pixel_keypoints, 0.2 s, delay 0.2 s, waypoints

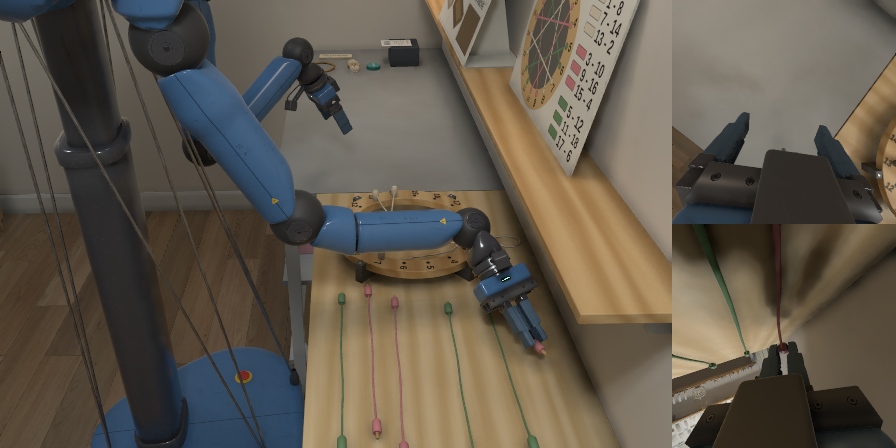R 341 196 1117, 43 85 -32, 90 -38 20, 14. L 2 -272 1704, 41 61 67, 47 48 -73, 94. Base. Camera 1578, -2 -85 -53

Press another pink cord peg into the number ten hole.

R573532494616612493625601489 L480293500510357500490333500 B500500500
